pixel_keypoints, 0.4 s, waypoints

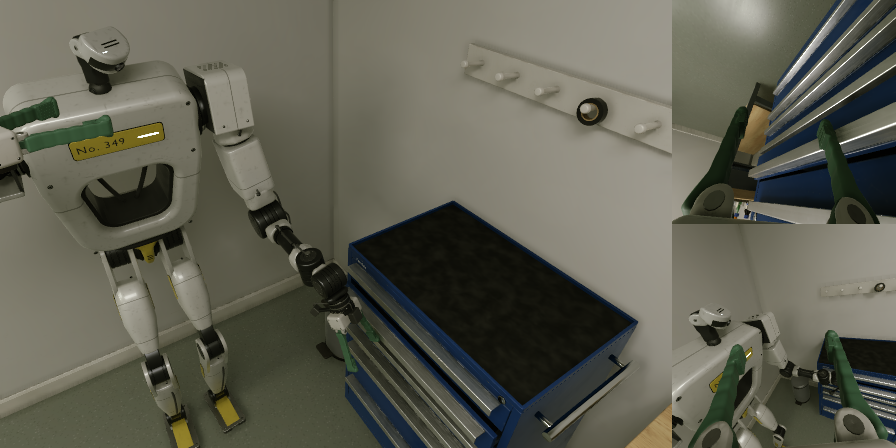R -424 -175 748, 50 -43 75, 86 31 -39, 124. L 78 366 1306, 39 86 32, 54 -50 67, 109. Camera 1891, 0 -80 -60

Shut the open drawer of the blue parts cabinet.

R165372500 L516634507543661509519709505
